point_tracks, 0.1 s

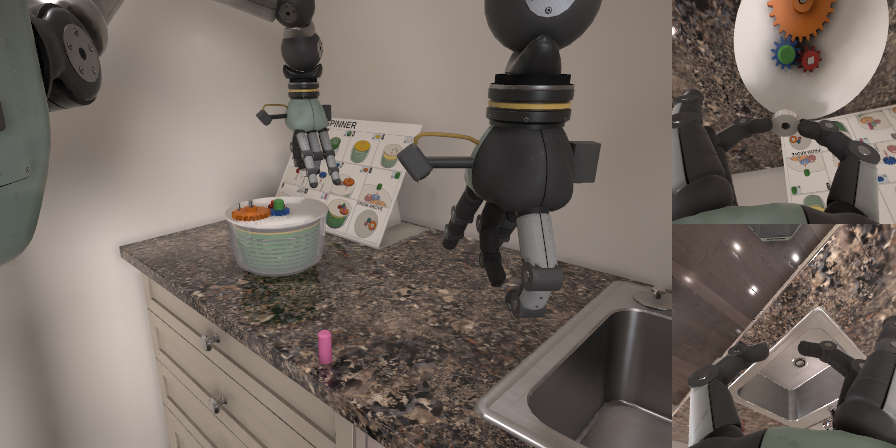R 146 61 406, 1 95 32, -2 -32 95, 30, tips 0 -25 129, 23 103 129, 0 22 131, -23 102 130. L -57 -101 941, 3 95 32, -42 -28 87, 25, tips 0 24 129, 23 -91 138, 0 -19 130, -23 -91 138. Base. Camera 386, -2 -95 -31
0: (520.9, 156.0, 0.367)
1: (514.8, 308.2, 0.382)
2: (494.0, 281.2, 0.430)
3: (0.000, -0.025, 0.129)
4: (0.023, 0.103, 0.129)
5: (0.000, 0.022, 0.131)
6: (-0.023, 0.102, 0.130)
10: (303.7, 111.0, 0.903)
11: (302.4, 170.4, 0.960)
12: (310.7, 174.6, 0.921)
13: (0.000, 0.024, 0.129)
14: (0.023, -0.091, 0.138)
15: (0.000, -0.019, 0.130)
16: (-0.023, -0.091, 0.138)
base: (0.000, 0.000, 0.000)

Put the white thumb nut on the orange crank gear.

0: (514.8, 153.9, 0.373)
1: (509.7, 304.2, 0.388)
2: (489.4, 277.9, 0.436)
5: (0.000, 0.023, 0.131)
6: (-0.023, 0.103, 0.129)
10: (302.8, 112.3, 0.909)
11: (302.9, 171.9, 0.960)
12: (308.5, 174.7, 0.933)
13: (0.000, 0.022, 0.128)
14: (0.023, -0.090, 0.138)
15: (0.000, -0.017, 0.130)
16: (-0.023, -0.095, 0.135)
base: (-0.001, -0.003, -0.010)
